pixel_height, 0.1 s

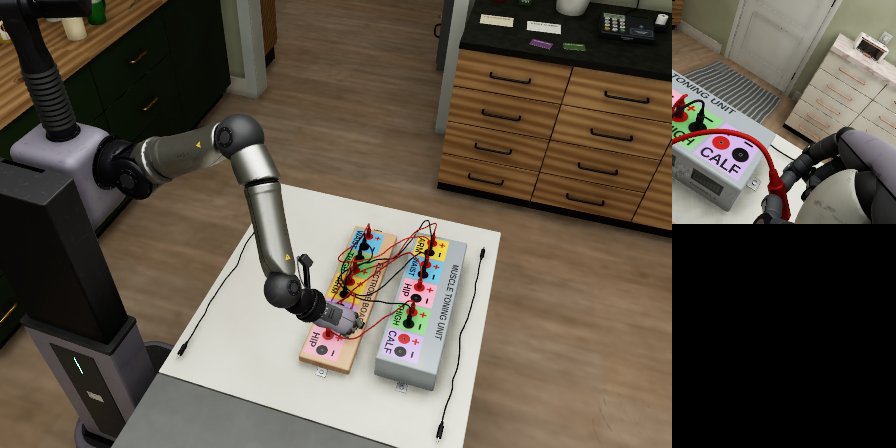R 28 990 723, 15 93 34, 93 -1 -37, 1, tips 17 29 90, 16 47 91, 6 38 52, -8 36 47. Base. Camera 1185, 0 69 72, 100 -1 0

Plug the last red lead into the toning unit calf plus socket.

R369313196521501492499t502523484i505479483m500500500r500500500
